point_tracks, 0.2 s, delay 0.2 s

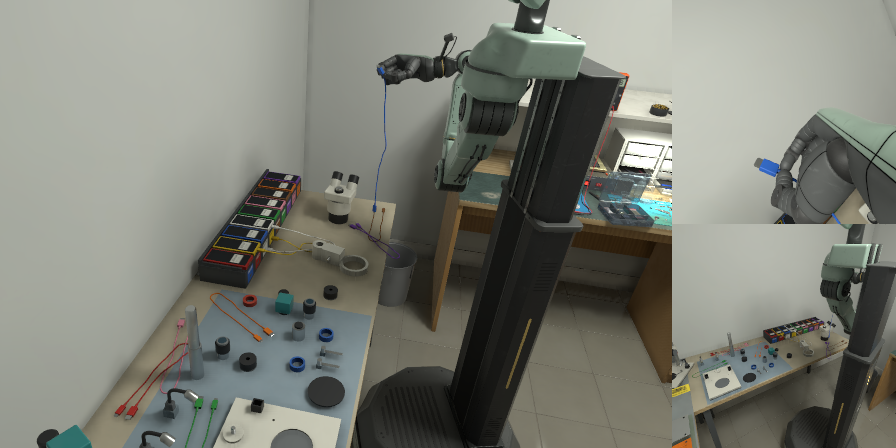R 138 -443 1520, -80 50 -33, -56 -46 69, 0, tips 23 46 129, 25 64 131, 8 53 80, -13 50 71. Base. Camera 1745, 6 -85 -52
0: (411.0, 60.1, 1.559)
1: (383.0, 76.6, 1.513)
2: (378.8, 74.9, 1.527)
3: (0.023, 0.046, 0.129)
4: (0.025, 0.064, 0.131)
5: (0.008, 0.053, 0.080)
6: (-0.013, 0.050, 0.071)
base: (0.000, 0.000, 0.000)

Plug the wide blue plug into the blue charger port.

0: (411.0, 60.1, 1.559)
1: (383.0, 76.6, 1.513)
2: (378.8, 74.8, 1.527)
3: (0.023, 0.048, 0.128)
4: (0.025, 0.061, 0.129)
